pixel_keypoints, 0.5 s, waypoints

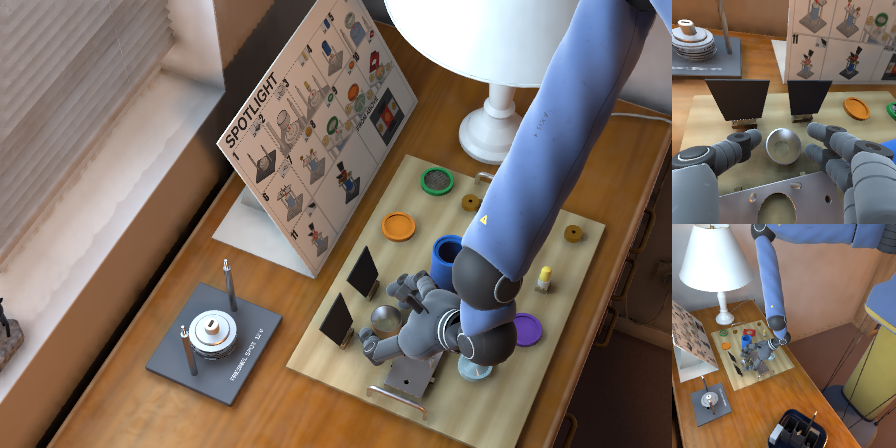R 77 140 1646, -46 -3 89, 63 -71 31, 57, tips 0 -41 177, 15 39 178, -15 39 178. Base. Camera 2222, -1 -58 -81

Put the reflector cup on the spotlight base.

R591651503534665503563613502t500504500i500496500m500496500 B500500500
